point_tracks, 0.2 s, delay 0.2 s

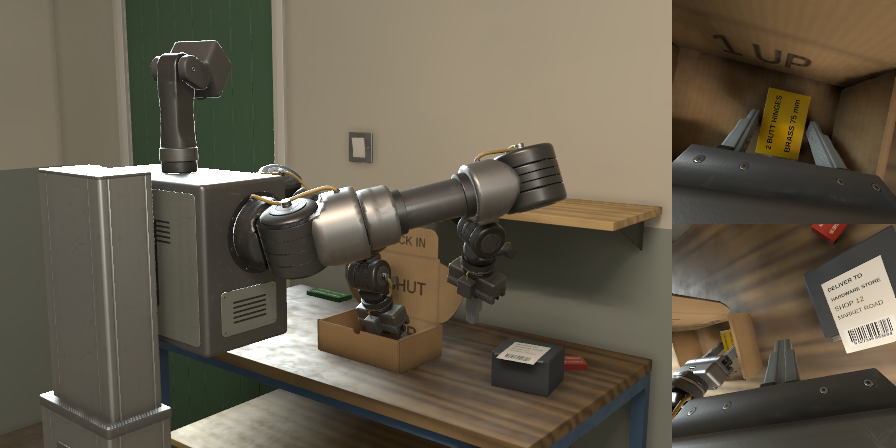R 284 192 1627, 2 84 55, 72 37 -59, 0. L 130 286 1794, 28 85 45, 74 11 -66, 67. Base. Camera 598, -1 -99 -17
0: (476.6, 268.8, 1.561)
1: (467.8, 313.1, 1.633)
2: (475.7, 317.4, 1.621)
10: (378.6, 305.9, 1.739)
11: (407.1, 352.0, 1.765)
12: (377.1, 343.7, 1.823)
base: (0.000, 0.000, 0.000)

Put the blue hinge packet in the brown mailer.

0: (476.4, 268.7, 1.561)
1: (467.7, 313.0, 1.632)
2: (475.6, 317.2, 1.621)
10: (377.9, 282.6, 1.731)
11: (406.6, 329.2, 1.757)
12: (376.4, 321.7, 1.814)
